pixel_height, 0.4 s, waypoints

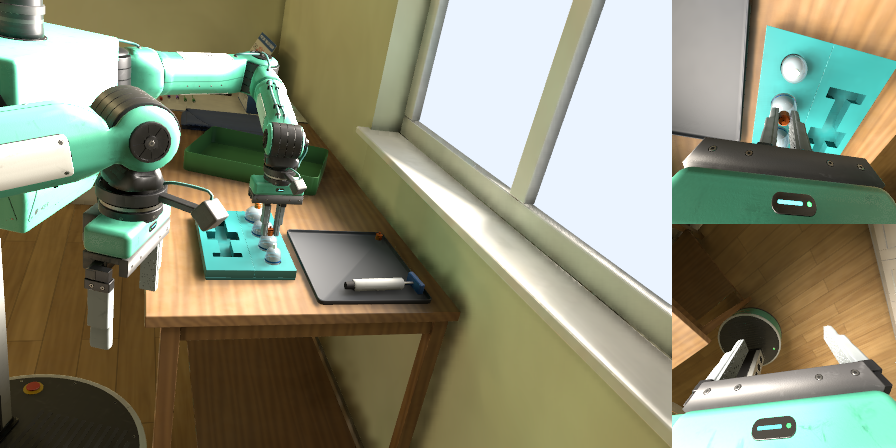R -168 392 555, 0 100 0, -11 0 -99, 110. L -46 564 1164, -1 100 0, -94 -1 -33, 16. Base. Camera 633, 7 41 91, 98 -18 0

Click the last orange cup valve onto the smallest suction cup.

R125305242500500500500 L269229069501500500515 B500500500
